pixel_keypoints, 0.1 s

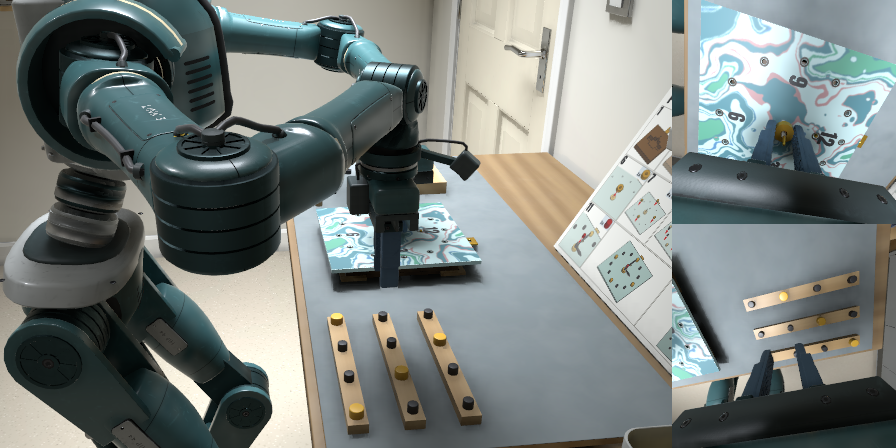R 59 52 800, 1 91 41, 11 41 -90, 31. L 89 0 1072, 0 91 42, 99 -8 15, 23. Base. Camera 498, 0 -91 -41

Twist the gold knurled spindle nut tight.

R551422500 L557391499565502492545498507 B500500500
